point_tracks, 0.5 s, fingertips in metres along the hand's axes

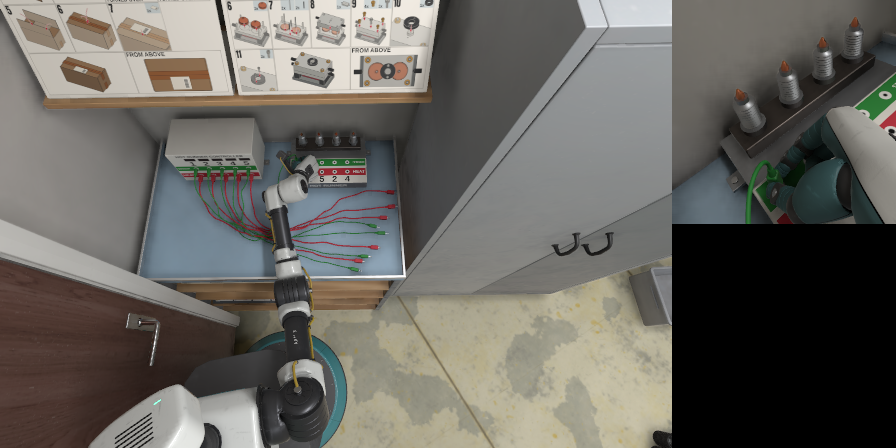R -135 -220 1288, -46 -26 85, 81 -52 28, 0, tips 16 38 124, 16 58 125, 7 45 62, -10 42 56, -22 42 51. Base. Camera 2094, -1 -34 -94
0: (310.0, 164.6, 1.185)
1: (294.0, 161.8, 1.285)
2: (298.8, 159.1, 1.290)
3 thumb: (0.016, 0.038, 0.124)
4 index: (0.016, 0.058, 0.125)
5 middle: (0.007, 0.045, 0.062)
6 ring: (-0.010, 0.042, 0.056)
7 little: (-0.022, 0.042, 0.051)
base: (0.000, 0.000, 0.000)

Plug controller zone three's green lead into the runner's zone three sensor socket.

0: (310.1, 167.5, 1.202)
1: (294.3, 165.0, 1.302)
2: (299.0, 162.4, 1.308)
3 thumb: (0.019, 0.070, 0.108)
4 index: (0.023, 0.026, 0.108)
5 middle: (0.007, 0.045, 0.063)
6 ring: (-0.011, 0.042, 0.056)
7 little: (-0.021, 0.042, 0.051)
